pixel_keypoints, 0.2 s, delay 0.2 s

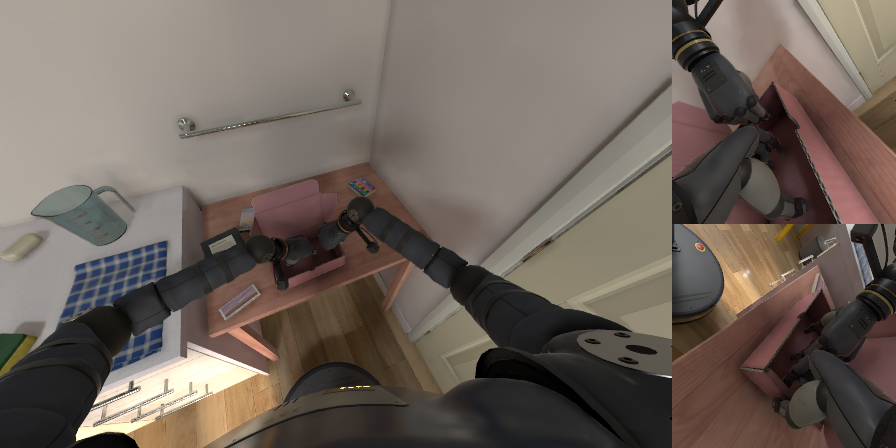R -5 71 776, 7 24 97, -88 48 -5, 0, tips 16 35 123, 17 55 125, 7 45 63, -10 43 56, -22 42 51. L -115 121 763, -11 43 89, -88 37 -29, 49, tips 18 -2 124, 15 -87 125, 6 -44 72, -10 -41 64, -21 -39 59. Base. Head -10 52. Camera 691, 0 -62 -78

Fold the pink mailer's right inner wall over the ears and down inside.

R494522512501528510494534510t500498500i499504500m500500500r500500500l500500500 L464537517457559517473548512t497496500i500500500m500500500r500500499l500500500 B500500500
